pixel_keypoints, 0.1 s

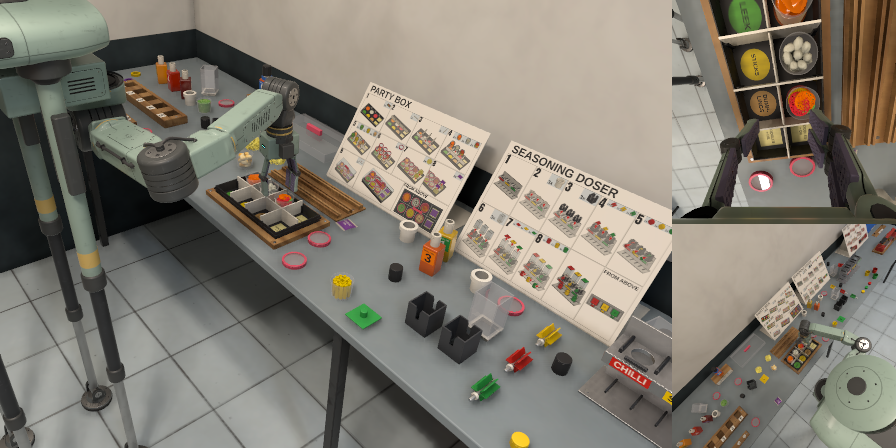R -146 -97 1431, -7 83 56, 84 -25 48, 63. Base. Camera 819, 7 -83 -55

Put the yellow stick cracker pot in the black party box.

R453393470435462473466454469 B500500500
